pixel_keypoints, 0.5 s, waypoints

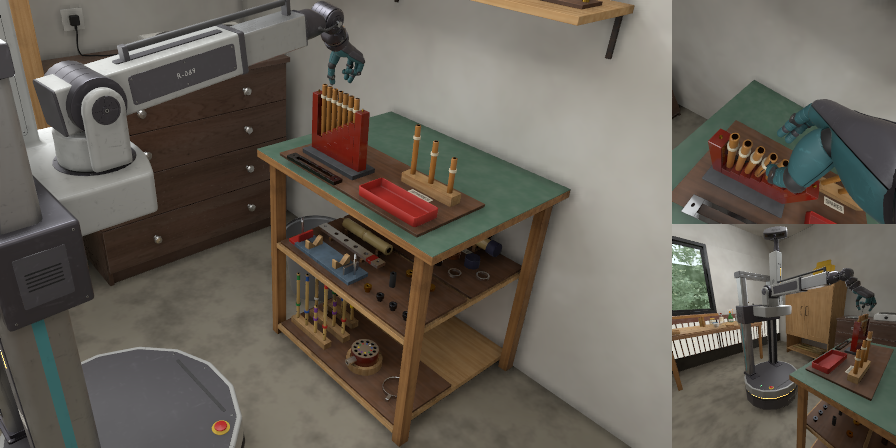R 14 -414 1761, -20 74 65, 77 -29 56, 42, tips 15 19 122, 24 76 123, 6 76 123, -9 31 78, -19 32 71. Base. Camera 828, 4 -86 -52

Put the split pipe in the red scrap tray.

R512238507497298509510293505t500505500i500495500m500495500r500500500l500500501
